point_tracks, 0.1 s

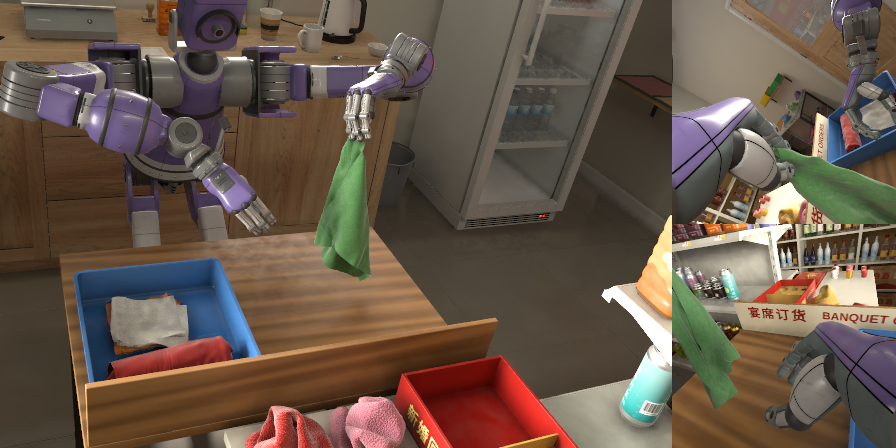R -148 -18 1414, 46 54 71, 48 52 -71, 36, tips 15 21 124, 21 72 126, 4 72 125, -13 73 122. L 45 -174 1368, -14 99 -3, 63 11 77, 0, tips 16 -43 123, 21 -56 125, 5 -52 124, -12 -50 122. Base. Camera 927, 16 -84 -52
0: (229.4, 179.7, 1.329)
1: (257.0, 207.2, 1.433)
2: (268.3, 221.2, 1.394)
3: (0.015, 0.021, 0.124)
4: (0.021, 0.072, 0.126)
5: (0.004, 0.072, 0.125)
6: (-0.013, 0.073, 0.122)
10: (366.0, 75.0, 1.372)
11: (360.8, 135.8, 1.375)
12: (354.7, 133.7, 1.360)
13: (0.016, -0.043, 0.123)
14: (0.021, -0.056, 0.125)
15: (0.005, -0.052, 0.124)
16: (-0.012, -0.050, 0.122)
base: (0.000, 0.000, 0.000)

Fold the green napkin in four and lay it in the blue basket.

0: (229.0, 185.9, 1.345)
1: (261.2, 211.3, 1.446)
2: (270.8, 225.5, 1.405)
3: (0.015, 0.021, 0.125)
4: (0.021, 0.072, 0.125)
10: (361.8, 76.3, 1.381)
11: (361.3, 136.5, 1.377)
12: (354.4, 134.5, 1.363)
13: (0.016, -0.054, 0.118)
14: (0.020, -0.046, 0.122)
15: (0.004, -0.050, 0.123)
